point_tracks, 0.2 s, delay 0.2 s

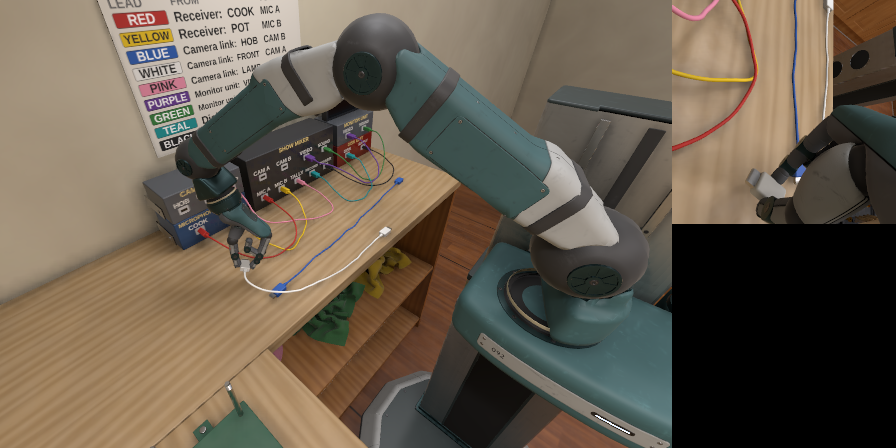R -193 83 676, -26 91 34, 94 15 30, 7, tips 15 30 124, 16 60 125, 6 45 62. Base. Camera 540, 0 -79 -62
0: (254.8, 210.3, 0.635)
1: (238.8, 260.8, 0.672)
2: (251.9, 262.3, 0.680)
3: (0.015, 0.030, 0.124)
4: (0.016, 0.060, 0.125)
5: (0.006, 0.045, 0.062)
base: (0.000, 0.000, 0.000)

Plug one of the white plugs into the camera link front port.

0: (229.1, 226.9, 0.624)
1: (227.2, 273.1, 0.684)
2: (236.3, 274.4, 0.684)
3: (0.017, 0.039, 0.121)
4: (0.017, 0.052, 0.123)
